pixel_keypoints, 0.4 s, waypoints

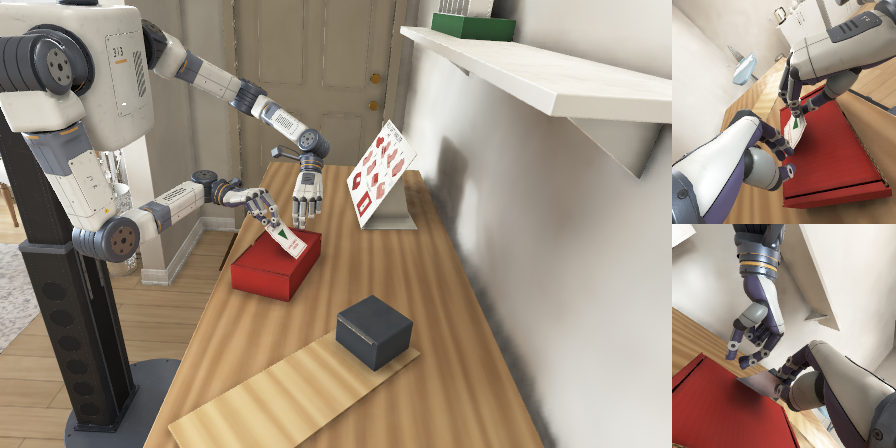R -163 -2 1110, 59 81 -3, 68 -51 -52, 0, tips 15 40 123, 23 51 125, 6 52 124, -10 43 56, -22 42 50. L -96 -4 1166, -7 93 36, 7 -36 93, 10, tips 15 -34 124, 23 -59 126, 6 -59 125, -10 -40 66, -21 -39 60. Camera 1485, 6 -88 -46

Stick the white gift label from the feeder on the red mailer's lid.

R405459519428516519433512519t500512495i499493496m500495497r500500501l501499501 L461449462461508472458517465t500500500i500501500m500500500r500500500l500500499
